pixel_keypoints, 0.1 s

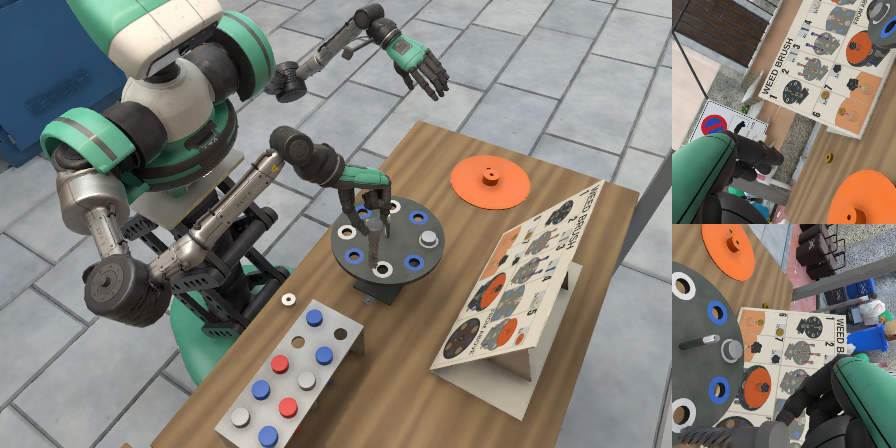R 68 -2 870, 30 86 41, 82 -45 36, 15, tips 15 26 124, 15 66 125, 7 45 63, -10 43 56, -22 42 51. L 217 -332 1216, 54 62 57, -40 -41 82, 96, tips 15 12 123, 21 -106 124, 4 -106 125, -13 -107 122, -28 -104 102. Base. Camera 966, -5 -65 -76

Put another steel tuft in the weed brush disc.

R527400515541494517550486511t501513497i501488497m500500500r500500500l500500500 L563241500573293500599306500
